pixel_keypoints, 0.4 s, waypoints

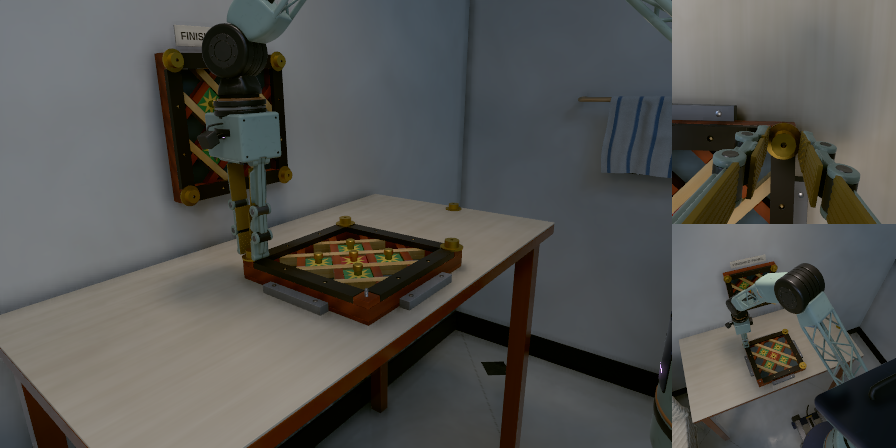R -157 36 888, 3 96 29, -67 -20 71, 36. Base. Camera 359, -3 -96 -29

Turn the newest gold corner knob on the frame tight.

R411434500430527518402526482 B500500500
